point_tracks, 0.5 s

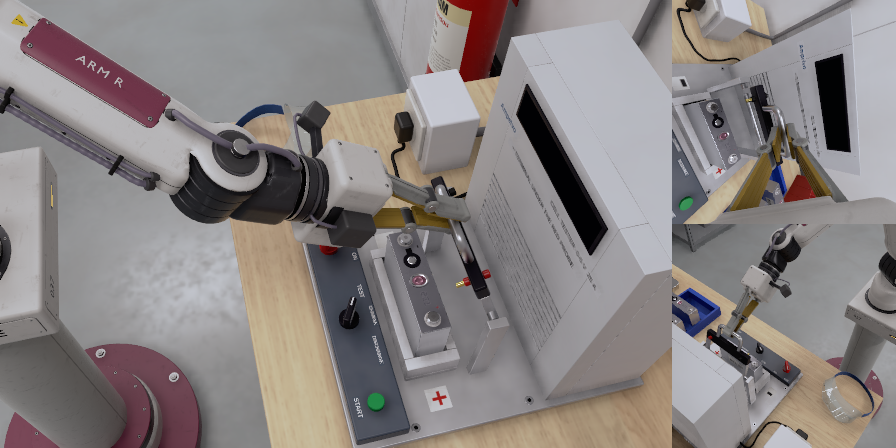R 124 -10 740, 83 12 55, 51 -56 -65, 11. Camera 1729, 0 -55 -83
0: (359.5, 198.6, 0.674)
1: (438.1, 222.0, 0.750)
2: (455.6, 206.0, 0.730)

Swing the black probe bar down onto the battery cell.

0: (300.3, 246.8, 0.726)
1: (379.0, 264.6, 0.801)
2: (389.2, 255.6, 0.789)
